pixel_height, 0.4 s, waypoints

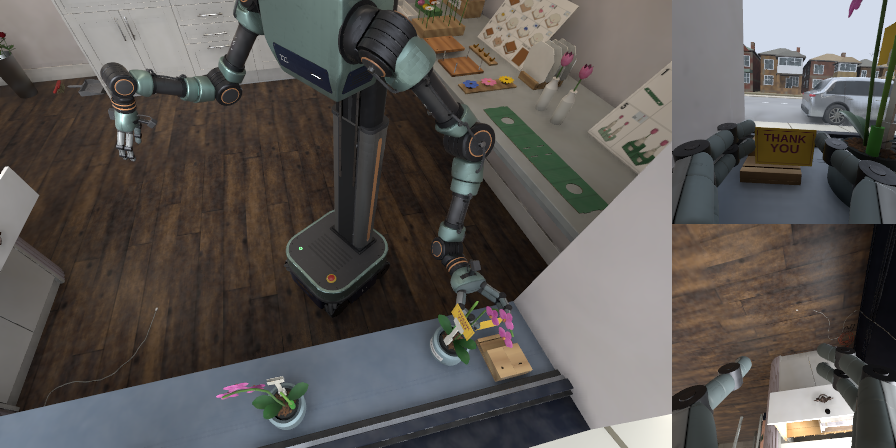R -670 652 850, -30 95 -2, 5 -1 -100, 72, tips 0 -45 146, 12 44 146, -12 44 147. L 381 768 310, 23 -8 -97, -97 0 -23, 64, tips 0 42 146, 12 -39 147, -12 -39 147. Base. Camera 844, 0 78 63, 100 1 0

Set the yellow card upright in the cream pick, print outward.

R133147191500500500501t500499500i500500500m500500500 L454299097501500500497t500497500i500501500m500501500 B500500500
